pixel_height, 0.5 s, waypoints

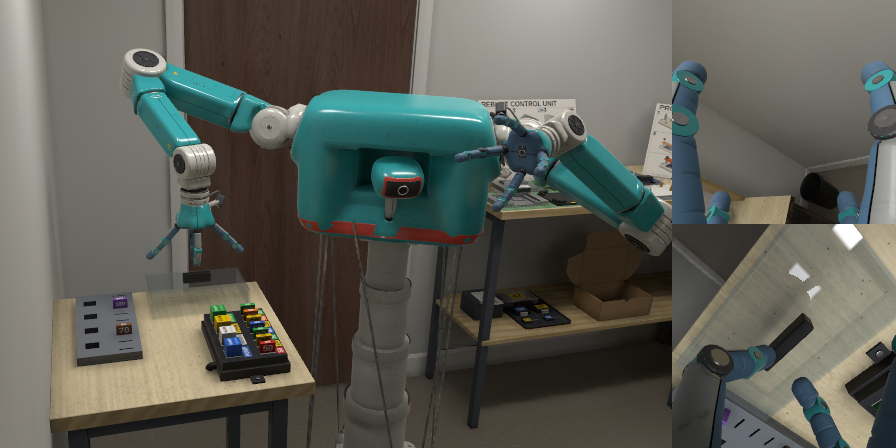R -274 599 1462, 0 100 1, 30 1 -95, 22, tips 0 -18 123, 96 0 108, 0 18 123, -95 0 110. L 279 285 1154, -67 11 -73, -73 5 68, 126, tips 0 73 123, 73 0 123, 0 -73 123, -73 0 123. Base. Camera 705, 2 33 94, 100 -5 0

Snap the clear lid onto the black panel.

R195257103500495500501t500500500i500500500m500501500r499500499 L498163420500500500500 B500500500
